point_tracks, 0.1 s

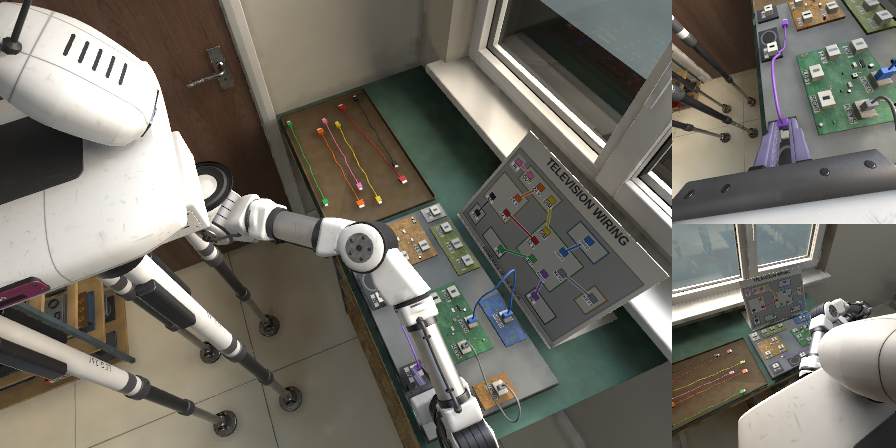R 182 320 875, -18 -16 97, 93 -35 11, 14. Base. Camera 1006, -11 -54 -83
0: (443.6, 403.9, 0.759)
1: (412.2, 374.2, 0.873)
2: (426.5, 368.1, 0.877)
base: (0.000, 0.000, 0.000)

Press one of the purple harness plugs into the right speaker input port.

0: (443.1, 404.3, 0.763)
1: (414.9, 373.5, 0.879)
2: (423.2, 369.9, 0.881)
